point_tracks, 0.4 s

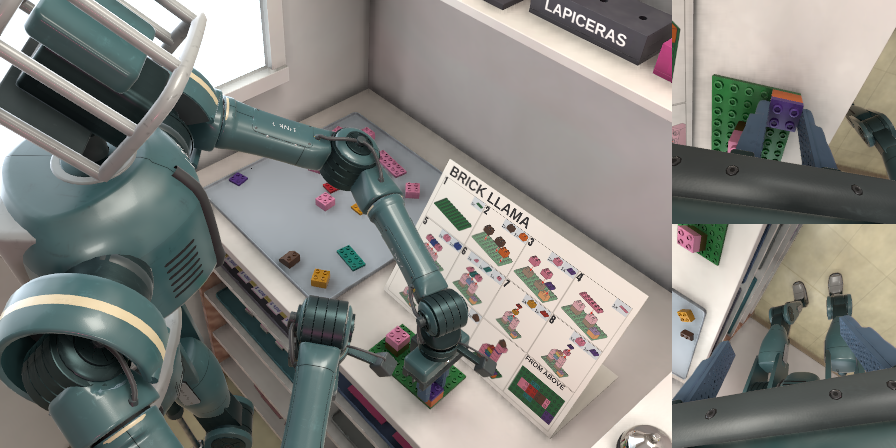R -24 223 1055, -5 49 87, -8 87 -49, 110. L 166 282 1243, 1 70 71, -74 49 -47, 30. Base. Camera 1120, -1 -71 -71
0: (321.6, 347.2, 0.950)
1: (322.7, 333.4, 1.087)
2: (314.9, 419.4, 1.023)
10: (436.8, 345.5, 1.158)
11: (420.8, 394.7, 1.231)
12: (440.5, 377.3, 1.255)
base: (0.000, 0.000, 0.000)

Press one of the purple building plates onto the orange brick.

0: (322.7, 347.3, 0.950)
1: (323.6, 333.5, 1.087)
2: (315.7, 419.5, 1.023)
10: (436.1, 344.9, 1.159)
11: (417.5, 396.4, 1.229)
12: (442.3, 374.6, 1.259)
